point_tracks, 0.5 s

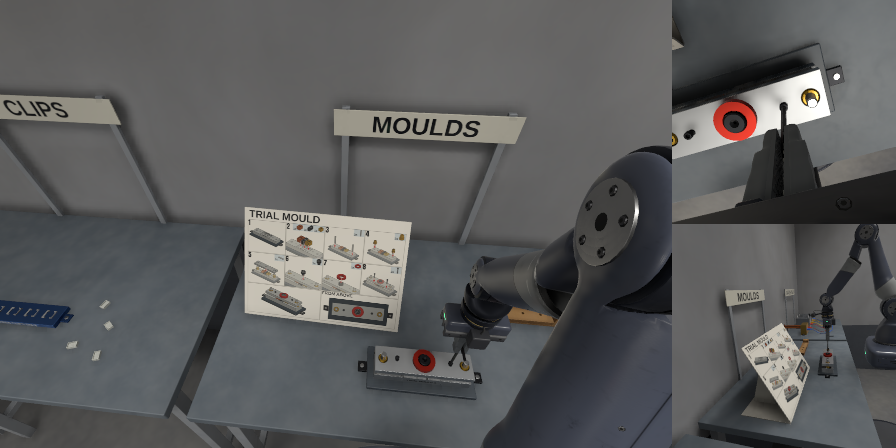R 260 256 665, 0 74 68, 99 7 -8, 4. Base. Camera 796, 0 -72 -69
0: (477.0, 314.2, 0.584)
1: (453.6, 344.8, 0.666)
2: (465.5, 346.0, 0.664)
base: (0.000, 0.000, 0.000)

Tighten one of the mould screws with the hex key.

0: (477.5, 312.7, 0.581)
1: (455.0, 344.0, 0.662)
2: (465.0, 344.8, 0.661)
